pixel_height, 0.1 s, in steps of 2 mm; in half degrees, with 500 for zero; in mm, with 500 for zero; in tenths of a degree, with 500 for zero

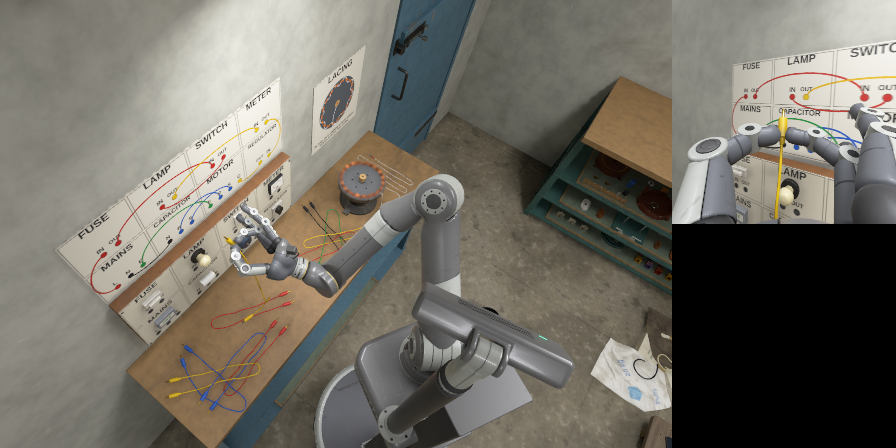R -194 1039 579, -92 -34 19, 20 0 98, 5, tips 0 -16 159, 30 95 176, 0 12 160, -30 94 176. Base. Camera 2381, 6 85 53, 100 -7 0

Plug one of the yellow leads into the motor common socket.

R236243666496501482495t500512492i500500500m500483490r500499500 B500500500
